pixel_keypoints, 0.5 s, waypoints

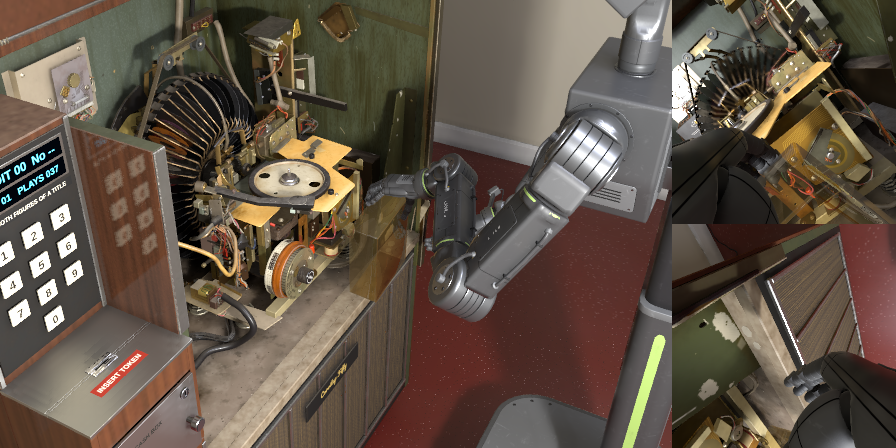R 237 5 1941, -97 -19 -15, -24 80 55, 81, tips 13 -10 103, 18 89 104, 3 90 105, -11 90 102, -24 88 86. L 115 -38 1767, -28 66 70, 84 52 -16, 63, tips 14 0 105, 18 -77 105, 4 -73 105, -11 -78 102, -23 -76 91. Camera 1221, 0 -82 -57

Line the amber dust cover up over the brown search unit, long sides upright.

R644515501t500500500r500500500 L571378542564453534539431534t500464495i500519500m500503500r501505500l500500500
